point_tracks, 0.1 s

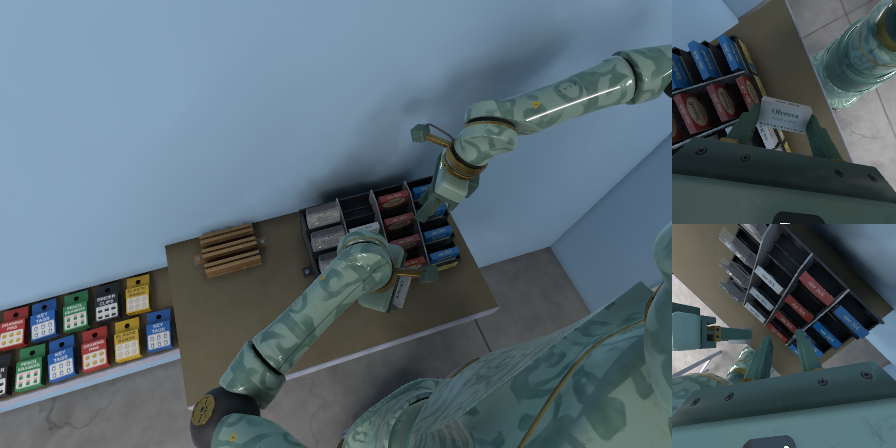R 166 -31 797, -31 54 78, 29 -73 62, 32. L 114 123 810, 35 33 88, -32 92 -22, 63. Base. Camera 869, 3 -48 -87
0: (457.6, 165.3, 0.703)
1: (421.0, 216.6, 0.780)
2: (425.4, 197.0, 0.813)
10: (378.3, 273.3, 0.704)
11: (388.6, 308.2, 0.801)
12: (400.9, 266.9, 0.819)
base: (0.000, 0.000, 0.000)

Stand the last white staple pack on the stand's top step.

0: (433.5, 195.2, 0.686)
1: (384.2, 241.1, 0.748)
2: (397.0, 228.6, 0.786)
10: (322.2, 277.6, 0.677)
11: (359.0, 308.6, 0.763)
12: (356.7, 265.0, 0.787)
